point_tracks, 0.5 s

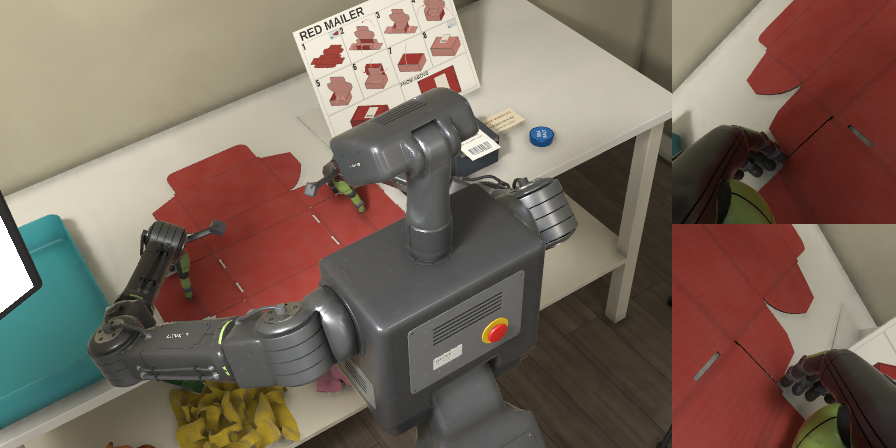R 28 -59 2031, 33 62 72, -53 -51 68, 79, tips 15 0 124, 22 94 125, 4 94 126, -12 95 122, -28 96 107. L -316 112 1901, 11 75 65, 38 57 -72, 81, tips 15 1 124, 20 -95 125, 5 -95 125, -12 -95 122, -28 -95 106. Base. Camera 1391, -9 -71 -69
0: (329.3, 159.8, 1.946)
1: (360.0, 207.5, 1.998)
2: (335.7, 185.3, 2.065)
3: (0.015, 0.000, 0.124)
4: (0.022, 0.094, 0.125)
5: (0.004, 0.094, 0.126)
6: (-0.012, 0.095, 0.122)
7: (-0.028, 0.096, 0.107)
10: (168.0, 234.3, 1.823)
11: (187.6, 293.2, 1.865)
12: (174.8, 262.9, 1.937)
13: (0.015, 0.001, 0.124)
14: (0.020, -0.095, 0.125)
15: (0.005, -0.095, 0.125)
16: (-0.012, -0.095, 0.122)
17: (-0.028, -0.095, 0.106)
base: (0.000, 0.000, 0.000)

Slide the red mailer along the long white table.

0: (348.1, 170.4, 1.923)
1: (378.7, 218.8, 1.972)
2: (355.1, 196.7, 2.040)
4: (0.022, 0.089, 0.125)
10: (185.0, 243.5, 1.807)
11: (203.9, 303.0, 1.847)
12: (192.3, 272.9, 1.920)
14: (0.022, -0.095, 0.125)
15: (0.005, -0.091, 0.125)
16: (-0.012, -0.096, 0.122)
17: (-0.028, -0.096, 0.107)
